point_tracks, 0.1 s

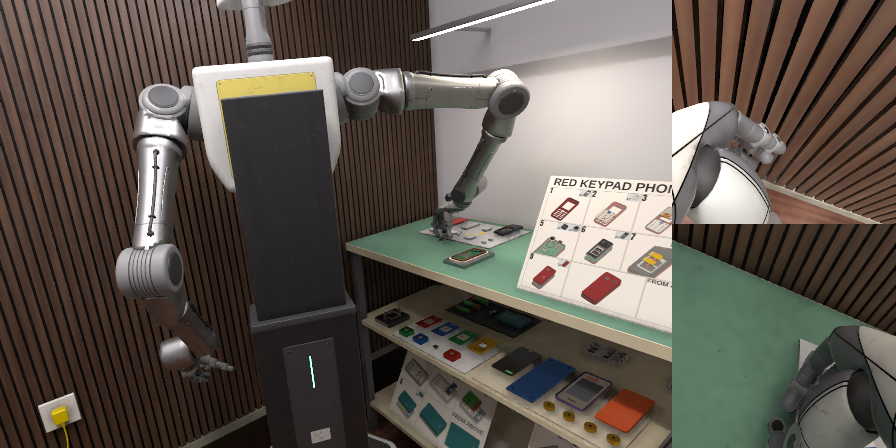R 380 47 1501, -7 98 20, -38 -21 90, 9, tips 17 32 122, 18 69 124, 7 47 81, -11 43 71. L -357 439 1263, 64 45 63, 77 -31 -56, 104, tips 9 10 133, 25 -112 135, 6 -113 135, -11 -113 131. Base. Camera 1319, -11 -96 -25
0: (444.3, 203.2, 1.477)
1: (442.8, 237.1, 1.488)
2: (437.9, 235.1, 1.514)
3: (0.017, 0.032, 0.122)
4: (0.018, 0.069, 0.124)
5: (0.007, 0.047, 0.081)
6: (-0.011, 0.043, 0.071)
10: (183.2, 358.1, 1.188)
11: (230.2, 365.3, 1.229)
12: (205.3, 370.2, 1.298)
13: (0.009, 0.010, 0.133)
14: (0.025, -0.112, 0.135)
15: (0.006, -0.113, 0.135)
16: (-0.011, -0.113, 0.131)
base: (0.000, 0.000, 0.000)

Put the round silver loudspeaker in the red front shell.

0: (443.9, 204.6, 1.479)
1: (442.4, 238.4, 1.489)
2: (437.4, 236.4, 1.516)
10: (183.2, 358.0, 1.188)
11: (230.3, 365.3, 1.229)
12: (205.4, 370.1, 1.298)
